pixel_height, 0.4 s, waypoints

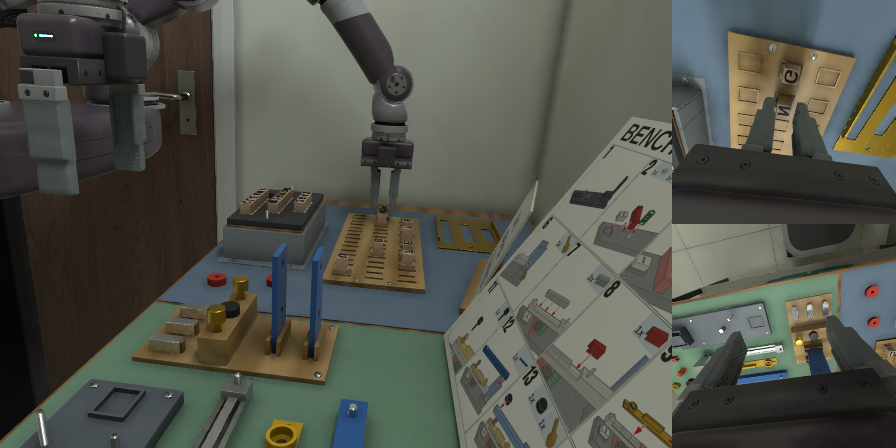R -210 93 427, 0 100 0, 14 0 99, 94. L 105 238 904, 0 100 0, 99 0 -14, 24. Base. Camera 292, 2 30 95, 100 -5 0

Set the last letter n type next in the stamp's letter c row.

R097167199 L382211035 B500500500
